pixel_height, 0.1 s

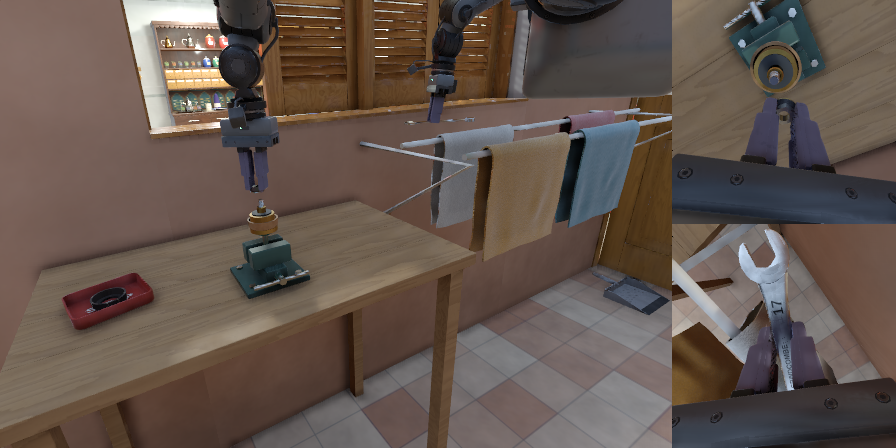R 294 113 1147, -14 99 0, -4 0 100, 18. L -164 174 689, -1 100 1, -99 -1 16, 16. Base. Camera 370, -2 36 93, 100 4 0

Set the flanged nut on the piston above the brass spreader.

R433117258500500500490 L257182200499454499492 B500500500
